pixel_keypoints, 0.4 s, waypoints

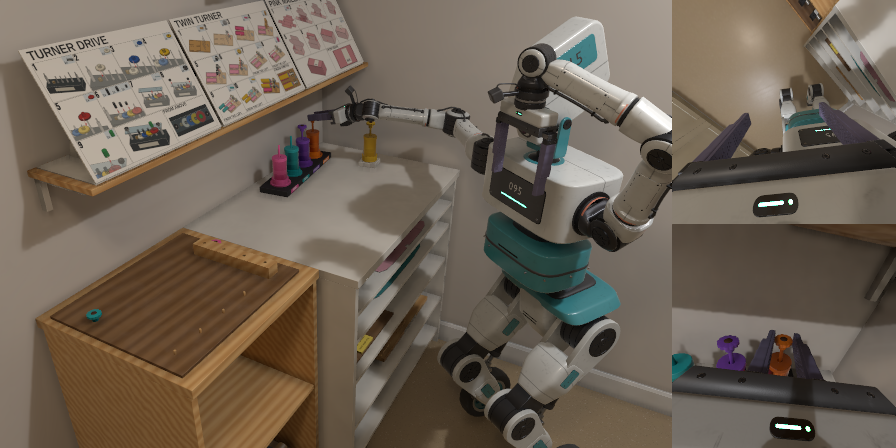R -83 -411 2193, -80 -4 59, 55 -40 73, 33. L 406 -104 1287, 0 88 48, -41 -44 80, 128. Base. Camera 876, 0 -88 -48

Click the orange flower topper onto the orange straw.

R503339502474345504480340500 L687353500 B500500500
